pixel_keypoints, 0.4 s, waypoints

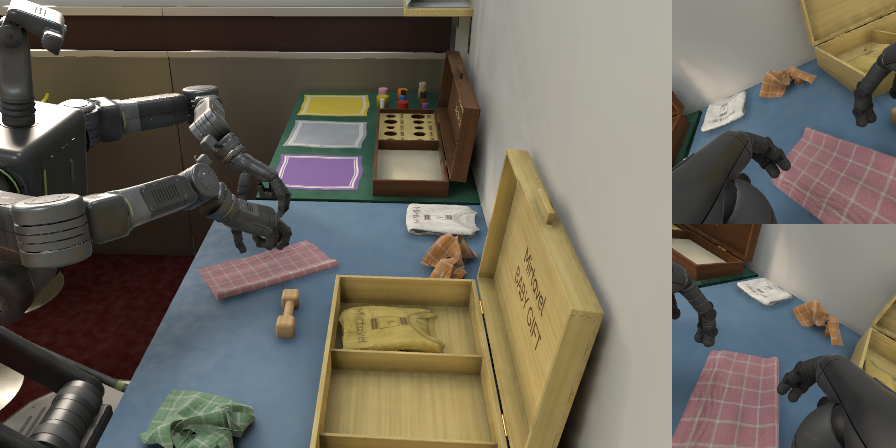R -155 42 1349, 2 70 71, 98 -16 13, 60, tips 15 9 124, 24 84 125, 6 84 125, -10 40 66, -21 39 60. L -163 -26 1476, 8 98 18, -99 7 8, 60, tips 15 -10 124, 24 -84 125, 6 -85 125, -9 -40 66, -21 -39 60. Base. Camera 1561, -1 -88 -47

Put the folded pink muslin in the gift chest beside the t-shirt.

R445488522422559507458537531t500500500i500500500m500500500r500500499l500500500 L411442478404528467441513491t500500500i500500500m500500500r500500501l500500500 B500500500
